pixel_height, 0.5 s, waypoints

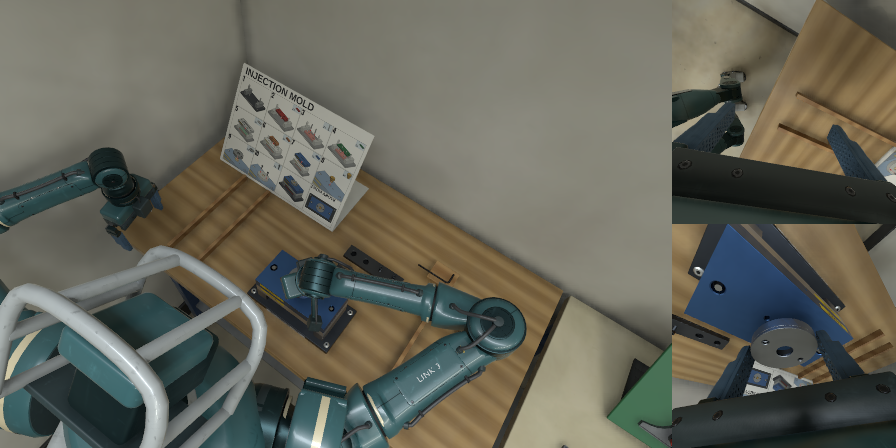R -7 898 397, -13 92 36, -94 0 -34, 74. L -384 879 520, 0 100 0, 37 0 93, 110. Base. Camera 1042, 6 85 52, 100 -7 0

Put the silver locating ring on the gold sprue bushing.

R302283139501499500490 L142224164 B500500500
